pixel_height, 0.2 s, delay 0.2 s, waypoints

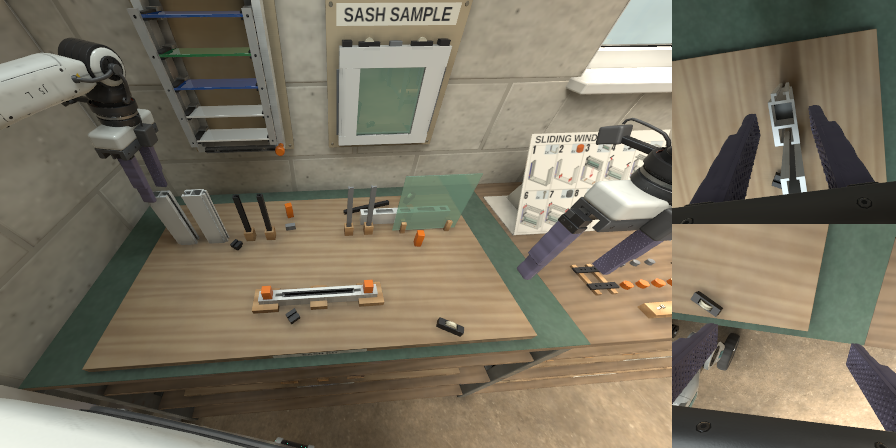R 389 338 226, 0 100 0, 100 0 7, 128. L -437 352 459, -15 99 -1, -7 0 100, 50. Base. Head 10 46. Camera 569, 0 72 70, 100 0 0

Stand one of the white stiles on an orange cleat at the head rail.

R565266230499500501500 L161200181500500500500 B500500500 E499500
